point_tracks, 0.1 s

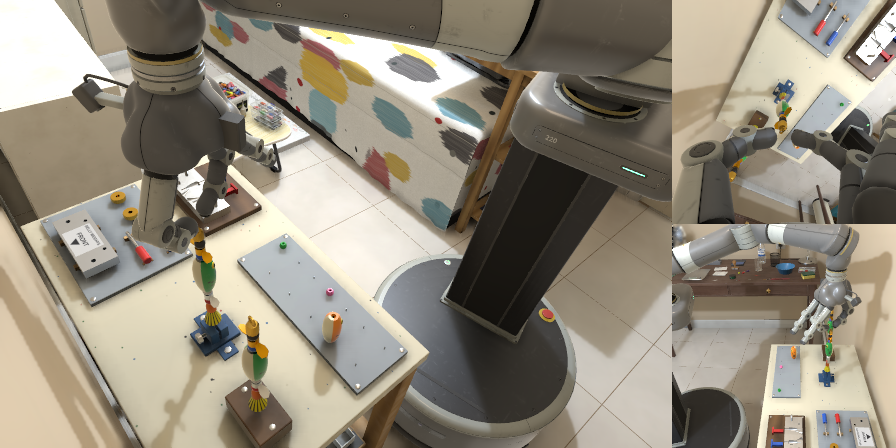R -156 -3 524, -8 70 71, 31 -66 69, 17, tips 0 -21 158, 30 124 158, 0 19 160, -30 125 157. Base. Camera 623, 9 -70 -71
0: (179.9, 130.6, 0.439)
1: (187.6, 231.6, 0.512)
2: (204.6, 210.2, 0.537)
3: (0.000, -0.021, 0.158)
4: (0.030, 0.124, 0.158)
5: (0.000, 0.019, 0.160)
6: (-0.030, 0.125, 0.157)
base: (0.000, 0.000, 0.000)

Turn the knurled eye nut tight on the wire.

0: (180.6, 129.5, 0.439)
1: (194.9, 231.4, 0.511)
2: (197.3, 208.2, 0.536)
4: (0.030, 0.124, 0.157)
6: (-0.030, 0.124, 0.158)
